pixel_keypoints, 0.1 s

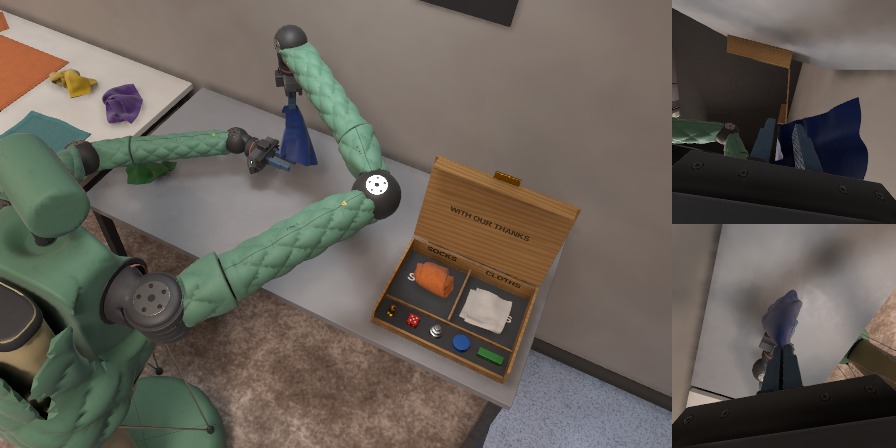R -129 -351 1665, -4 63 77, 18 77 -62, 2. L -151 -193 1829, 87 41 -29, 50 -66 56, 25. Base. Camera 2258, 4 -63 -78

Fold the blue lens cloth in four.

R455269500455318498456323502 L422388498455403497450413500 B500500500
